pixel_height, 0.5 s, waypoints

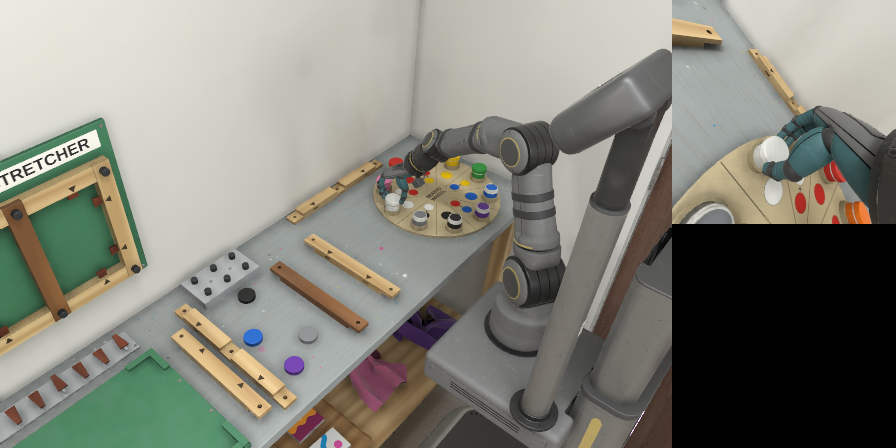R 137 974 1230, 0 100 0, -84 0 54, 35, tips 13 14 104, 18 61 105, 3 60 105. Base. Camera 1019, -1 65 76, 100 1 0

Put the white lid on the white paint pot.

R391196045500500500512t500493500i500508500m500508500 B500500500
